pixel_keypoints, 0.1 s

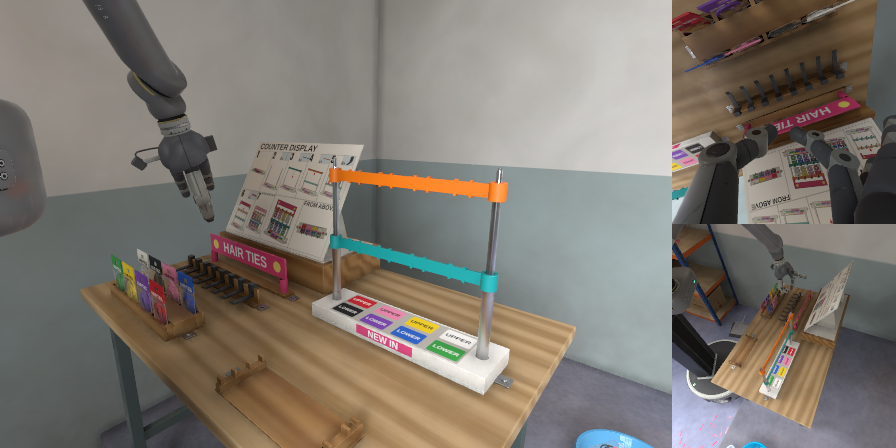R -293 -34 849, 18 87 45, -42 -35 84, 16, tips 0 -21 176, 30 124 157, 0 18 178, -30 123 158. Base. Camera 375, -1 -97 -25

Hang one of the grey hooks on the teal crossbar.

R344410524365488522361479526t500500500i500500500m500500500r500502499 B500500500
